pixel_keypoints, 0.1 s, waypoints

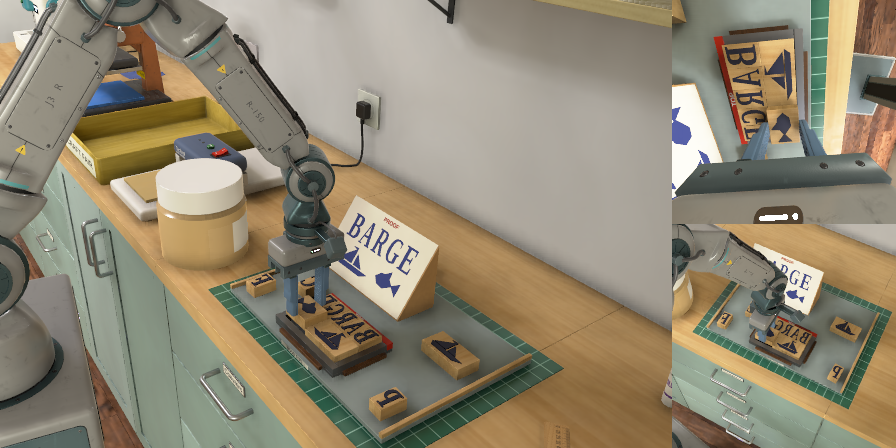R -47 124 1075, -3 88 47, -82 25 -52, 42. Base. Camera 1561, 2 -88 -47

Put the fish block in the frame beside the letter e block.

R470520502485609501455626504 B500500500
